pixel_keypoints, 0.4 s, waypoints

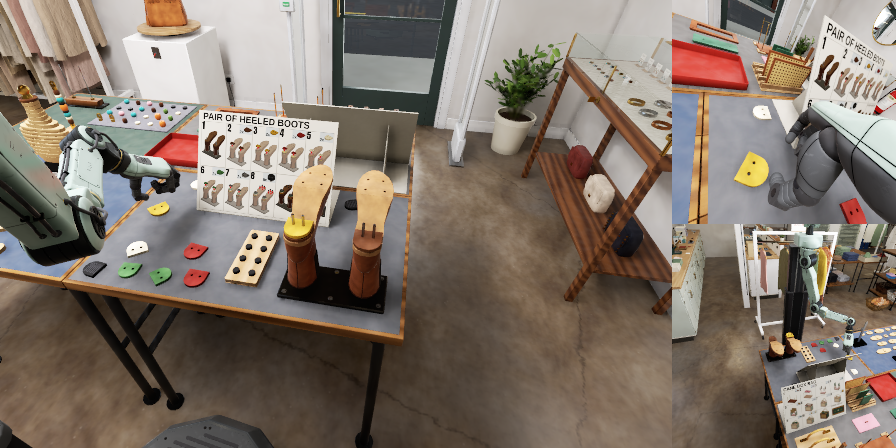R -522 -91 1078, -10 66 74, 79 -40 47, 36, tips 20 18 137, 20 95 139, 8 52 89, -13 48 79. Base. Camera 714, 1 -76 -65

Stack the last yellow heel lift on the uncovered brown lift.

R310415537309466532330454537t500501500i500500500m500500500r500501500 B500500500
